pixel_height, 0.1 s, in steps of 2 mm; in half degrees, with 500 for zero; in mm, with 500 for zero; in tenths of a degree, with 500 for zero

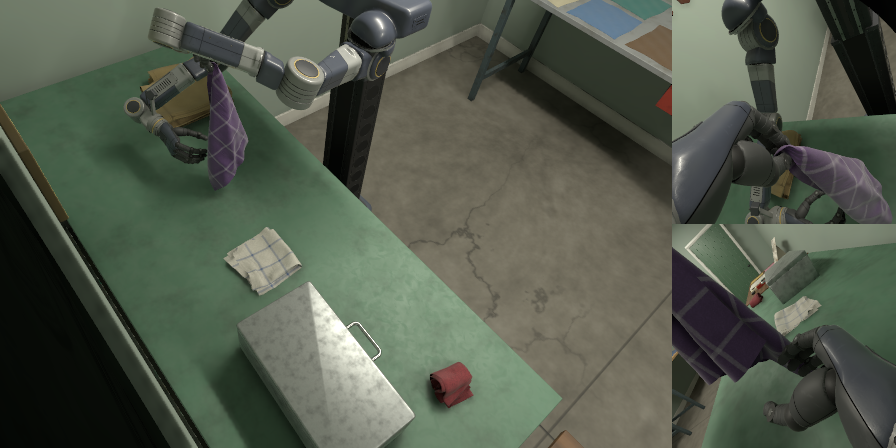R -312 1124 1102, 96 26 10, 10 0 -99, 48, tips 15 16 124, 21 78 126, 4 79 126, -13 78 122, -28 80 109. L -245 802 1062, 4 99 13, -27 14 -95, 0, tips 12 -48 121, 20 -55 125, 4 -56 125, -13 -50 122, -27 -53 109. Base. Camera 2041, 8 80 59, 100 -10 0

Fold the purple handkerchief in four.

R207144458500500500502t500498500i500502500m500500500r500502500l500501500 L211067619t506480490i500516493m500507497r500500500l500500500 B500500500
